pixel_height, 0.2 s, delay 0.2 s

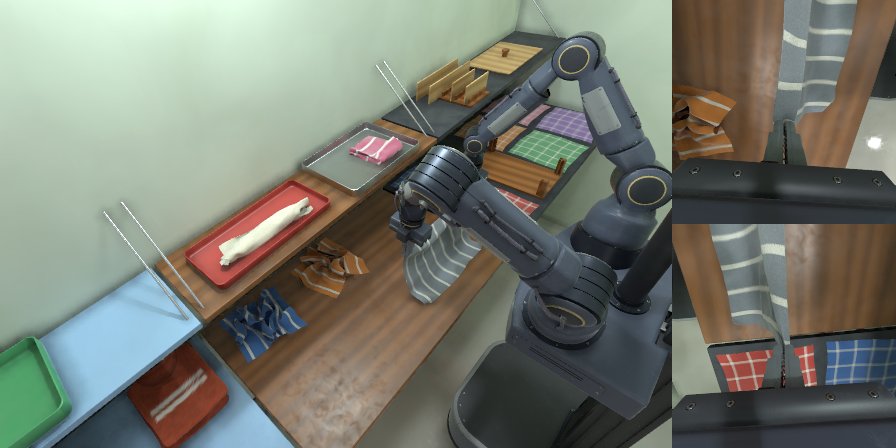R 345 836 976, -5 100 4, -72 -6 69, 2. L 131 835 751, -5 100 4, 72 6 -69, 2. Base. Camera 1013, -7 69 73, 100 10 0

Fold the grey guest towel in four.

R451197154504500503498 L397249155503500504499 B500500500
